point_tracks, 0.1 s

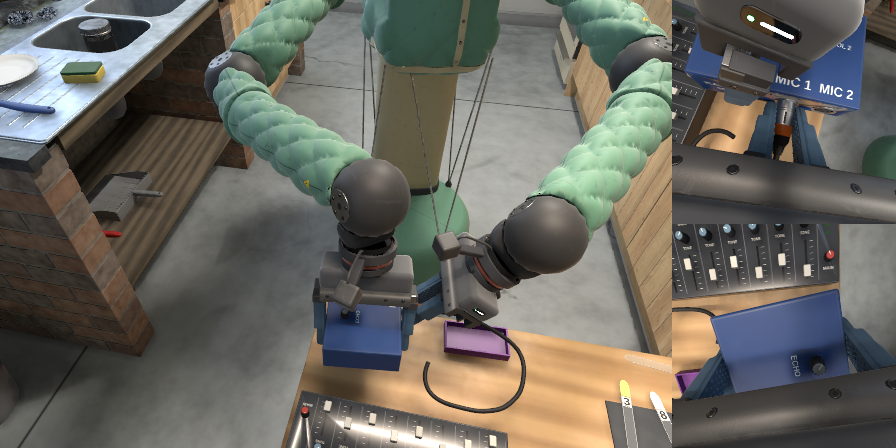R 36 151 619, -1 87 50, -100 -6 7, 100. L 108 119 646, -62 51 59, 9 -70 71, 18. Camera 665, -1 -71 -70
0: (365.9, 261.6, 0.559)
1: (406.5, 338.4, 0.615)
2: (317.4, 331.9, 0.623)
10: (481.0, 269.0, 0.575)
11: (411.3, 296.8, 0.659)
12: (412.1, 319.1, 0.633)

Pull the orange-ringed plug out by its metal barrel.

0: (365.6, 261.8, 0.558)
1: (402.1, 338.4, 0.615)
2: (320.4, 332.1, 0.622)
10: (482.6, 267.9, 0.573)
11: (413.2, 301.2, 0.651)
12: (413.6, 313.1, 0.637)
